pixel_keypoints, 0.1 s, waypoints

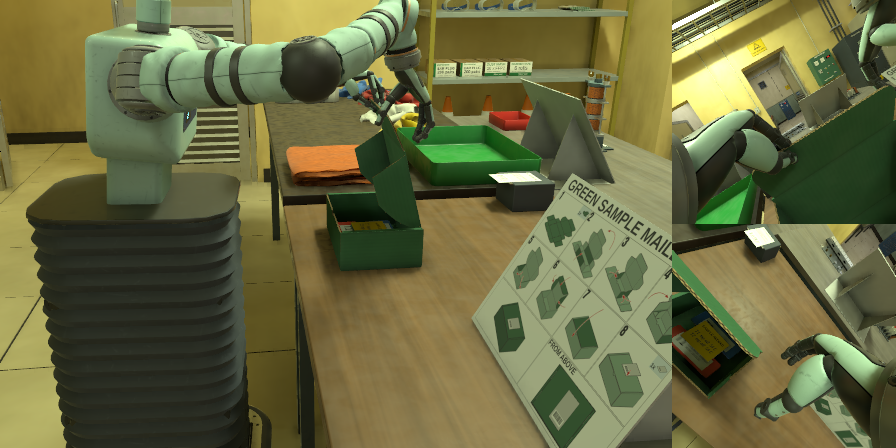R 118 -180 1235, -40 88 26, 90 32 30, 68, tips 13 -1 105, 18 79 106, 3 80 105. L 88 -256 1423, 54 84 1, -84 54 10, 0, tips 13 -33 104, 18 -42 106, 2 -42 104. Base. Camera 564, 0 -94 -35

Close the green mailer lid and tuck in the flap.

R602254529548318528588352527t500499500i500501500m500500500 L501271505535337504542327503t505468481i497526485m503511494 B500500500
